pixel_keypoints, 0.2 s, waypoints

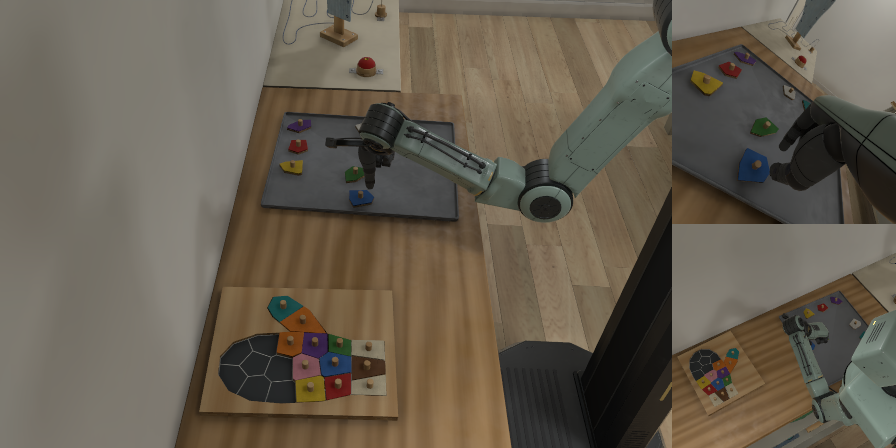R 79 -110 1518, 0 71 71, 11 -70 71, 11, tips 20 34 149, 20 78 150, 8 52 89, -13 49 80. Base. Camera 1046, 1 -72 -70

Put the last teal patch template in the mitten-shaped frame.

R544341527540411525542396527t500500500i501500500m500500500r500500500 B500500500
